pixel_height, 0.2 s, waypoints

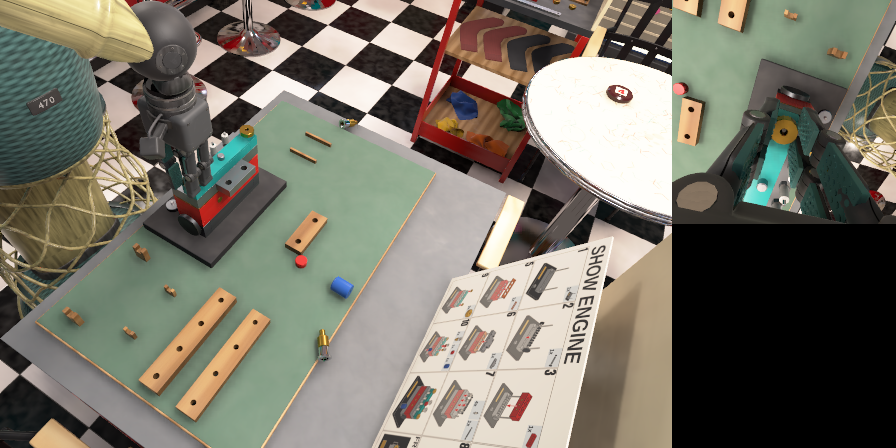R -179 545 485, 0 100 0, -88 0 48, 21. Base. Camera 724, 8 80 60, 100 -10 0

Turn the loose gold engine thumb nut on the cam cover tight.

R189175180500500500515 B500500500
